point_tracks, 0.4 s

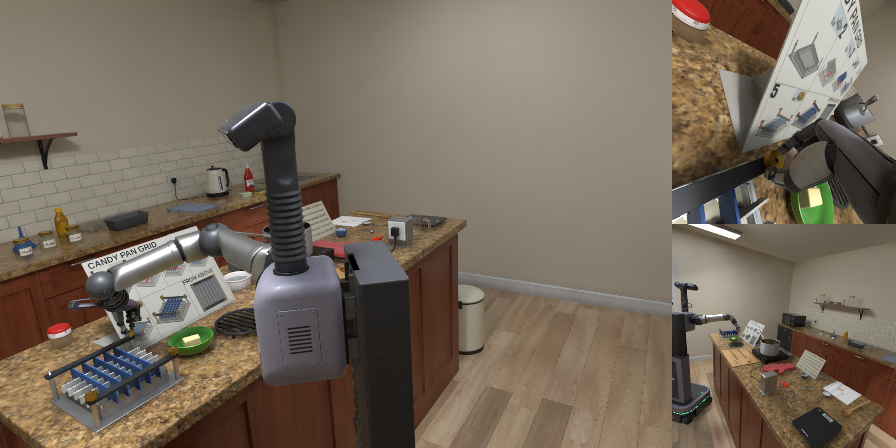R -569 295 1267, 7 96 26, 5 -27 96, 10, tips 11 23 104, 13 53 105, 6 37 53, -9 37 47. Base. Camera 657, -8 -96 -26
0: (120.0, 289.8, 1.236)
1: (125.7, 332.7, 1.253)
2: (130.9, 327.5, 1.281)
3: (0.011, 0.023, 0.104)
4: (0.013, 0.053, 0.105)
5: (0.006, 0.037, 0.053)
6: (-0.009, 0.037, 0.047)
base: (0.000, 0.000, 0.000)

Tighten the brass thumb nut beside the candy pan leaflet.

0: (119.6, 289.6, 1.236)
1: (124.8, 333.1, 1.250)
2: (131.1, 326.9, 1.284)
3: (0.011, 0.019, 0.104)
4: (0.013, 0.057, 0.105)
5: (0.006, 0.038, 0.053)
